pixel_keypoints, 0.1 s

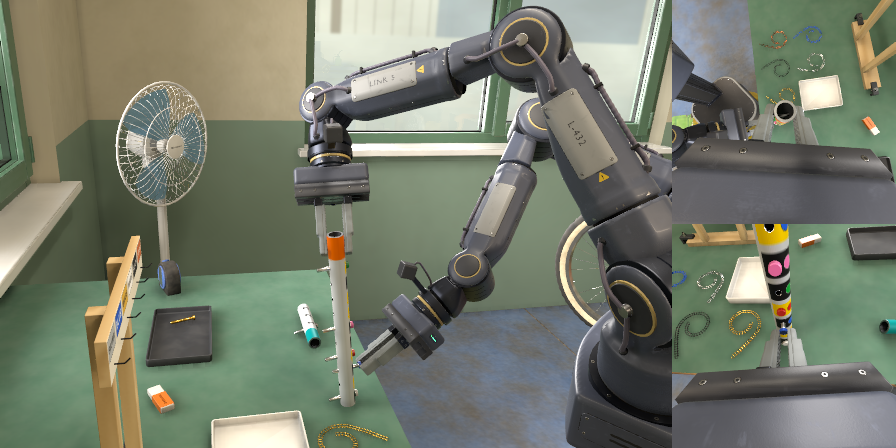R 50 226 915, -78 63 -5, -32 -32 89, 9. L 0 34 831, 6 97 -25, -100 7 1, 25. Camera 582, 4 -94 -33

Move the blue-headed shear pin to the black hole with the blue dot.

R580638497526713502521702493 L494427502493543503507541503
